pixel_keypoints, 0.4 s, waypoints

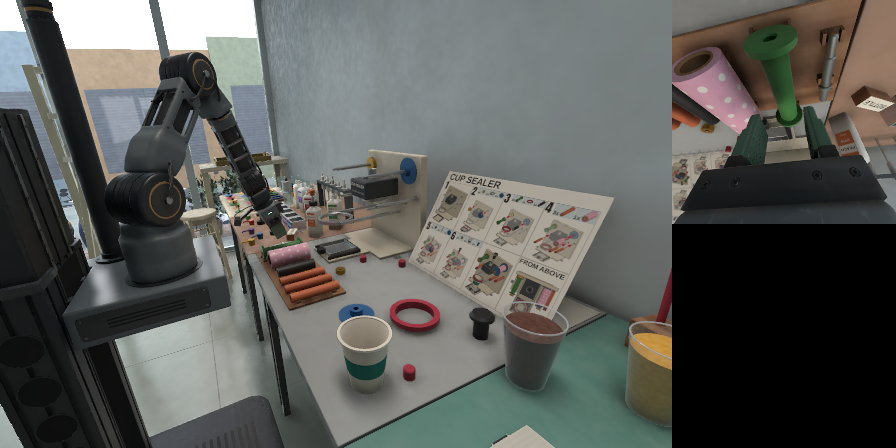R -196 24 1077, 38 82 43, -42 -26 87, 46. Base. Camera 452, -7 -95 -32

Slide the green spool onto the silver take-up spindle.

R430491524450538524443529523
